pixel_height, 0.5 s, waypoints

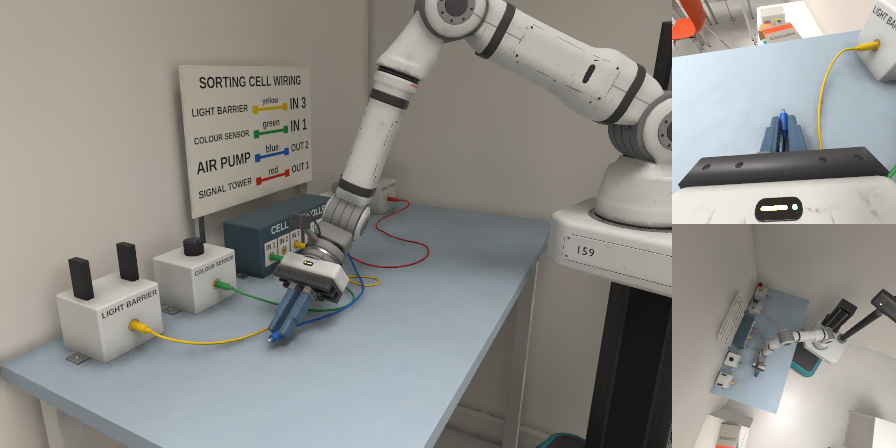R -86 378 704, -46 61 -64, -82 -1 58, 11. Base. Camera 406, 0 29 96, 100 1 0

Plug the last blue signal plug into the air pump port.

R303282066500523499489 B500500500
